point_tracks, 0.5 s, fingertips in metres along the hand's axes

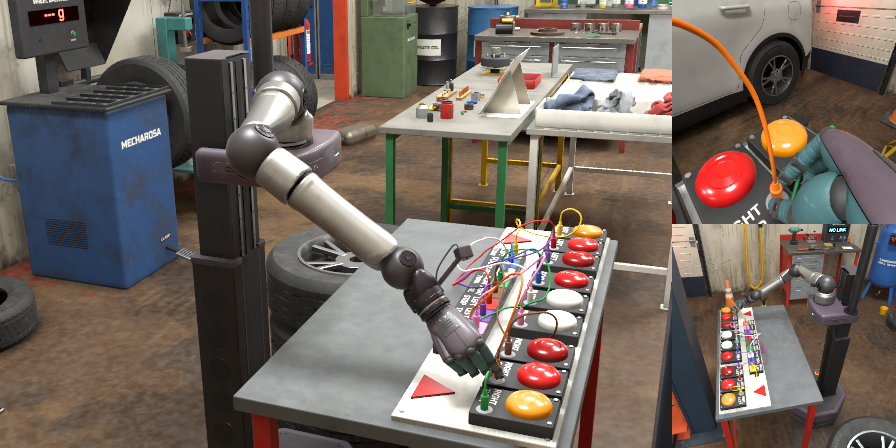R 274 250 1417, 62 71 32, 14 30 -94, 1, tips 14 35 125, 17 56 127, 7 45 64, -10 42 57, -22 41 52. Base. Camera 764, -2 -94 -33
0: (453.8, 321.3, 1.378)
1: (492.0, 365.6, 1.426)
2: (495.8, 371.2, 1.407)
3 thumb: (0.014, 0.035, 0.125)
4 index: (0.017, 0.056, 0.127)
5 middle: (0.007, 0.045, 0.064)
6 ring: (-0.010, 0.042, 0.057)
7 little: (-0.022, 0.041, 0.052)
base: (0.000, 0.000, 0.000)

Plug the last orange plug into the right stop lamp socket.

0: (453.6, 312.6, 1.372)
1: (491.0, 354.7, 1.428)
2: (497.3, 363.9, 1.396)
3 thumb: (0.015, 0.028, 0.124)
4 index: (0.014, 0.066, 0.125)
5 middle: (0.006, 0.045, 0.073)
6 ring: (-0.010, 0.041, 0.064)
7 little: (-0.021, 0.039, 0.059)
